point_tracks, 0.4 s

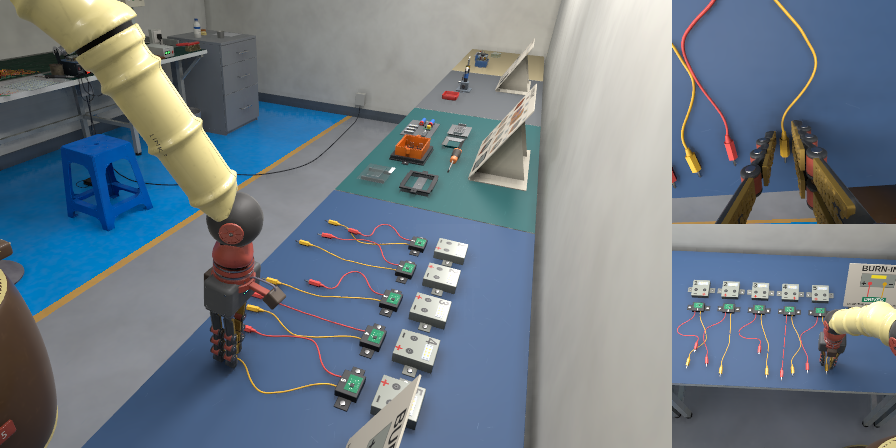R -189 224 820, -15 83 53, -41 44 -80, 21. Base. Camera 639, 5 -86 -50
0: (231.6, 297.7, 0.756)
1: (236.4, 340.3, 0.836)
2: (223.0, 355.2, 0.803)
base: (0.000, 0.000, 0.000)

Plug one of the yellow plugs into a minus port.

0: (230.4, 299.3, 0.759)
1: (235.3, 341.5, 0.839)
2: (221.9, 356.4, 0.806)
